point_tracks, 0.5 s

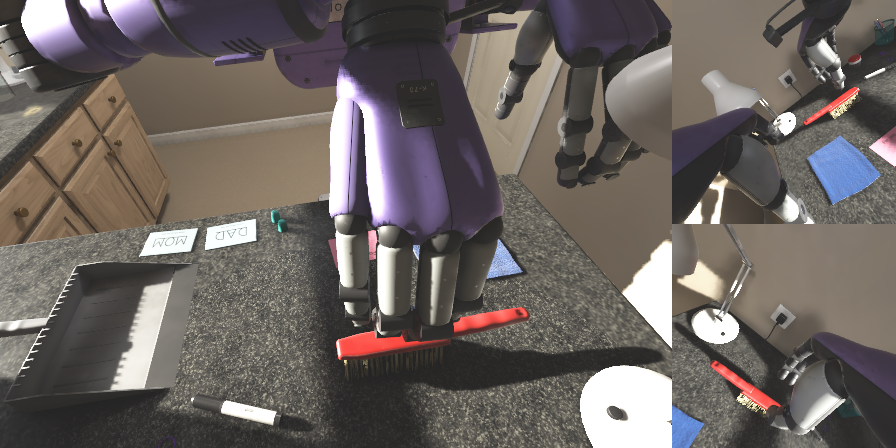R 92 60 390, 1 69 72, 13 72 -68, 64, tips 26 36 217, 37 126 219, 7 127 219, -22 128 213, -48 135 191. L 319 -141 524, 7 71 70, -14 -69 71, 168, tips 26 19 216, 37 -182 218, 7 -183 219, -22 -184 213, -49 -181 180. Camera 1423, -7 -71 -70
0: (433.9, 198.2, 0.303)
1: (402.8, 246.3, 0.419)
2: (423.8, 305.0, 0.361)
3: (0.026, 0.036, 0.217)
4: (0.037, 0.126, 0.219)
5: (0.007, 0.127, 0.219)
6: (-0.022, 0.128, 0.213)
7: (-0.048, 0.135, 0.191)
10: (566.9, 54.0, 0.439)
11: (505.0, 108.2, 0.590)
12: (573.7, 168.1, 0.457)
13: (0.026, 0.019, 0.216)
14: (0.037, -0.182, 0.218)
15: (0.007, -0.183, 0.219)
16: (-0.022, -0.184, 0.213)
17: (-0.049, -0.181, 0.180)

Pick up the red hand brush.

0: (451.8, 251.4, 0.342)
1: (420.4, 285.0, 0.456)
2: (442.1, 342.4, 0.396)
3: (0.026, 0.037, 0.217)
4: (0.037, 0.127, 0.219)
5: (0.007, 0.127, 0.220)
7: (-0.048, 0.131, 0.191)
10: (567.2, 53.9, 0.439)
11: (505.1, 108.1, 0.590)
12: (573.7, 168.1, 0.457)
